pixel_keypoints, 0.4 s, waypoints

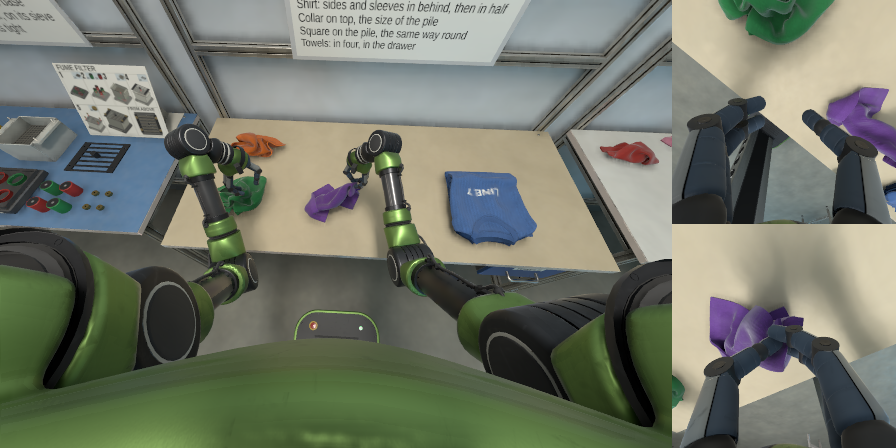R 78 -158 860, 0 46 89, 86 45 -23, 0, tips 0 -10 141, 12 -8 142, -12 5 146. L -296 -128 752, 0 46 89, 80 -53 27, 41, tips 0 29 146, 12 -28 146, -12 -29 146. Base. Head 3 63. Camera 1645, 0 -45 -89

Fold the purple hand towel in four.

R536420554529448547534451547t500522487i500485489m500475485 L397404500420434502402449498t500500500i500500500m500500500 B500500500
